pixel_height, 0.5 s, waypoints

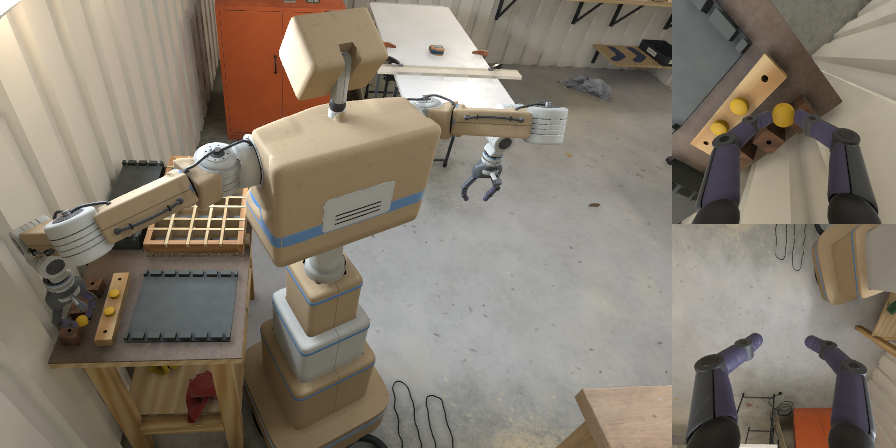R 542 946 1142, 0 100 0, -100 0 -9, 49, tips 0 -33 146, 0 33 147. L -579 1046 674, 0 100 1, -58 1 -81, 21, tips 0 19 146, 0 -19 146. Base. Camera 1137, 6 69 72, 100 -8 0

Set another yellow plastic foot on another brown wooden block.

R475196192500500500501i500501500 L061318086499500500485t500487495i500519493 B500500500
